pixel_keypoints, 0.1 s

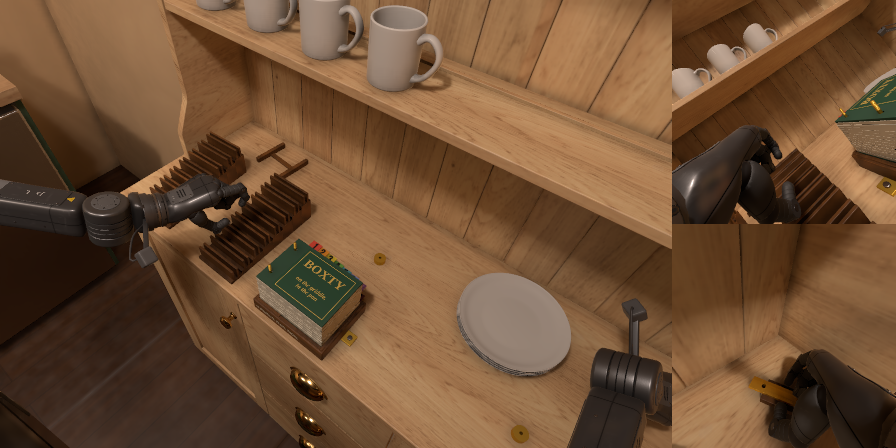R 504 272 733, 8 30 95, 96 22 -15, 14, tips 18 27 107, 18 67 108, 6 43 74, -10 40 66, -22 39 60. L -190 -20 820, 53 26 81, -68 70 22, 20, tips 17 -22 106, 17 -72 108, 6 -43 75, -10 -40 66, -21 -39 60. Base. Camera 726, 3 -65 -76

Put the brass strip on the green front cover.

R833741503775729503799737502t500500500i500500500m500500500r500500500l500500500 L352454500396492499407474501t500500500i500500500m500499500r500500500l501500499 B500500500
